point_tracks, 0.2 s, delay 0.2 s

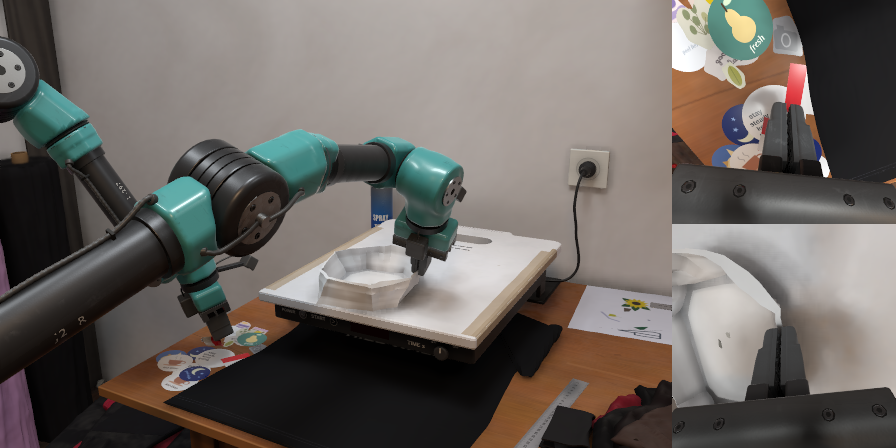R 149 68 1186, 1 71 70, 89 31 -32, 2. L -213 196 1262, 29 88 38, 40 25 -88, 2. Camera 602, -3 -96 -29
0: (426.6, 211.8, 1.102)
1: (414.8, 259.8, 1.189)
2: (426.4, 263.8, 1.182)
10: (196.5, 273.7, 1.217)
11: (221.6, 331.1, 1.253)
12: (218.7, 326.6, 1.272)

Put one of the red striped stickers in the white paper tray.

0: (426.6, 211.8, 1.102)
1: (414.1, 259.5, 1.190)
2: (427.1, 264.0, 1.182)
10: (195.0, 265.3, 1.214)
11: (220.2, 323.6, 1.248)
12: (217.3, 318.5, 1.270)
